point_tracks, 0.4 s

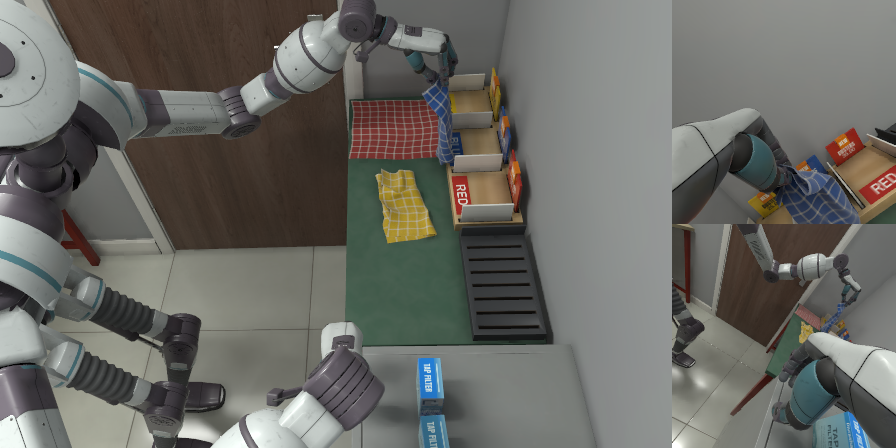R 12 262 989, 8 62 78, 4 -78 62, 36, tips 21 30 153, 30 86 154, 6 86 155. L 255 -346 1353, 49 57 66, -86 22 46, 0, tips 17 -45 154, 26 -61 154, 6 -60 154. Base. Camera 1125, -8 -62 -78
0: (336.2, 341.5, 0.895)
1: (341.5, 388.3, 0.971)
2: (342.4, 358.0, 1.006)
3: (0.021, 0.030, 0.153)
4: (0.030, 0.086, 0.154)
5: (0.006, 0.086, 0.155)
10: (421.9, 39.1, 1.274)
11: (437.5, 79.9, 1.357)
12: (445.5, 77.1, 1.348)
13: (0.017, -0.045, 0.154)
14: (0.026, -0.061, 0.154)
15: (0.006, -0.060, 0.154)
base: (0.000, 0.000, 0.000)

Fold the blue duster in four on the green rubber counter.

0: (336.2, 341.5, 0.895)
1: (341.4, 388.4, 0.971)
2: (342.4, 357.9, 1.006)
10: (431.4, 42.1, 1.279)
11: (446.4, 82.5, 1.362)
12: (454.4, 79.8, 1.353)
13: (0.024, -0.074, 0.143)
14: (0.029, -0.045, 0.147)
15: (0.007, -0.053, 0.150)
